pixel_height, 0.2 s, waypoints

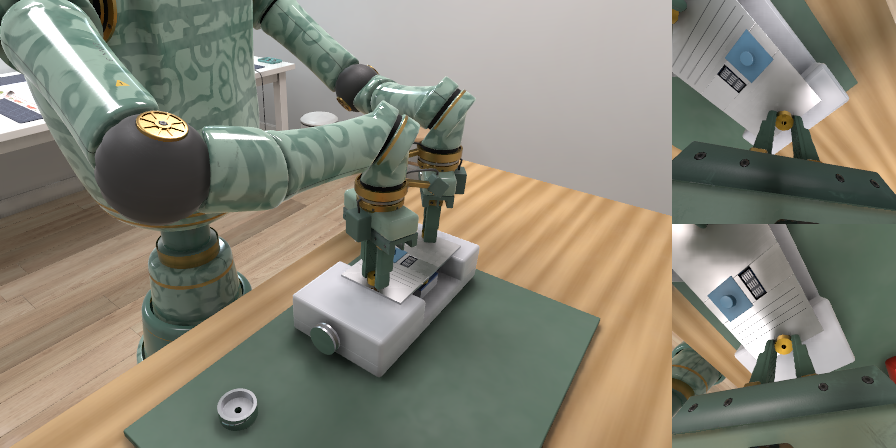R 60 413 555, 0 100 0, 52 0 -85, 22. L 161 413 679, 0 100 0, 9 0 100, 22. Base. Camera 513, 0 51 86, 100 0 0

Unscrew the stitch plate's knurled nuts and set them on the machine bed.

R375272102500500500489 L428229101500501500489 B500500500
